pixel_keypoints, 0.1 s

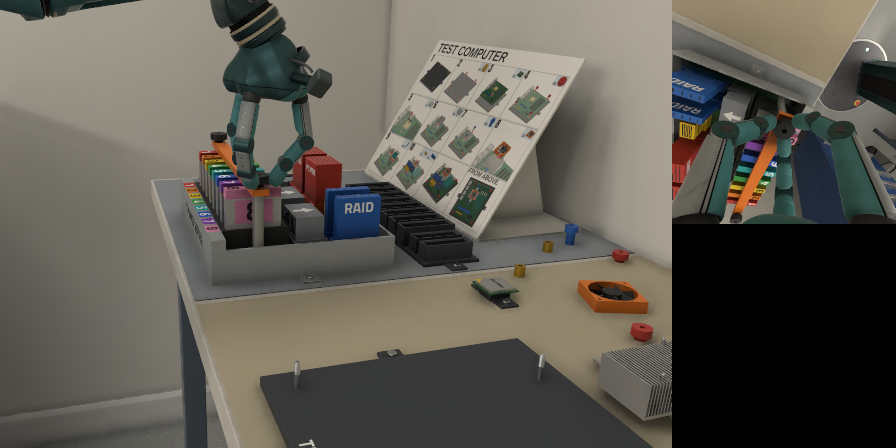R -92 -61 797, -12 95 30, -97 -5 -25, 23, tips 0 -19 153, 17 10 153, -17 10 153. Base. Camera 331, 3 -95 -32

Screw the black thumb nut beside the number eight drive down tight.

R430271495432426492413421507t500513493i483490490m518489489 B500500500
